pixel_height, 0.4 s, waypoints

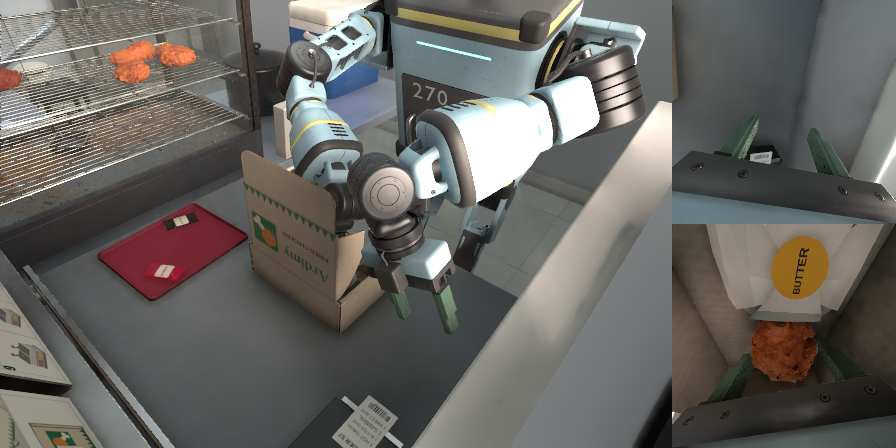R -63 601 643, -44 88 19, -39 0 -92, 89. L 138 460 384, 38 91 -19, 66 -41 -63, 68. Base. Camera 630, 2 61 79, 100 -3 0

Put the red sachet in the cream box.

R304215111500496498500 L425314171 B500500500
